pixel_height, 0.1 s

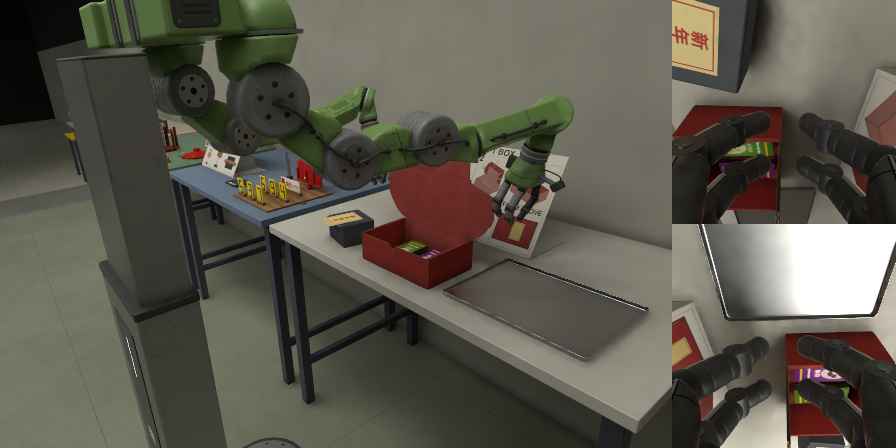R 394 411 1067, -18 95 25, -81 0 -59, 19, tips 18 -18 146, 18 18 146, -18 18 146, -18 -18 147. L 120 409 1442, 18 95 -25, 81 0 59, 19, tips 18 18 147, 18 -18 147, -18 -18 147, -18 18 147. Base. Camera 598, -2 36 93, 100 7 0

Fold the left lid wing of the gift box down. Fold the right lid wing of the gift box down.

R501211187500500500493t500502500i500499500m500499500r500502500 L386179189500500500493t500498500i500502500m500502500r500498500 B500500500
